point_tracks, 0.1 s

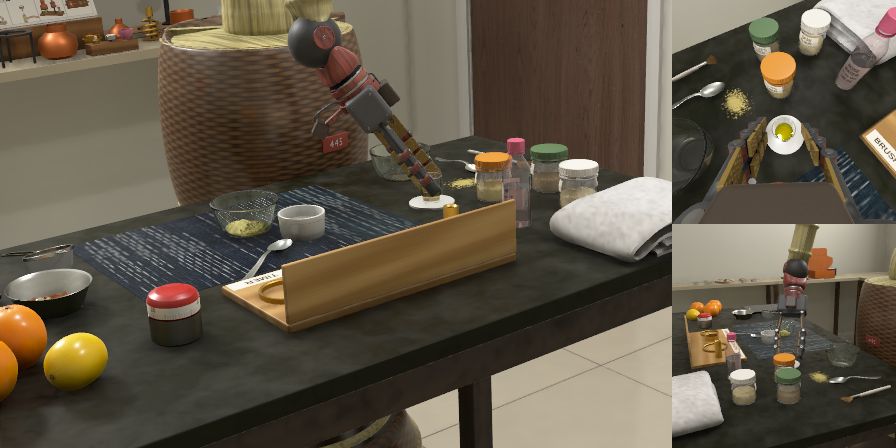R 141 -72 1758, 62 73 28, 6 31 -95, 56. Camera 540, -6 -95 -32
0: (378.0, 119.0, 1.725)
1: (421.7, 170.5, 1.794)
2: (428.2, 183.4, 1.722)

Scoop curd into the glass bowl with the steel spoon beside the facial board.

0: (369.9, 107.4, 1.717)
1: (414.4, 159.7, 1.785)
2: (420.1, 172.3, 1.714)
